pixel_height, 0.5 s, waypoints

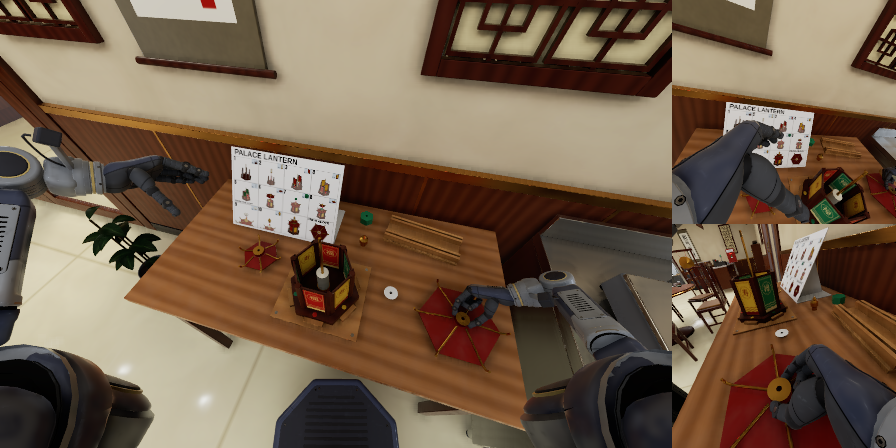R 364 689 223, -50 71 -49, -69 0 72, 18, tips 14 23 124, 15 69 125, 6 44 70, -10 40 62, -21 40 56. L -319 351 382, 78 62 -11, -15 0 -99, 96, tips 15 12 123, 21 -106 124, 4 -106 125, -13 -107 122, -28 -104 102. Base. Camera 740, 0 77 64, 100 0 0

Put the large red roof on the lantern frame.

R465300147500500500485t502515497i502486496m500500494r500501496l500501496 L189190390500500500500 B500500500
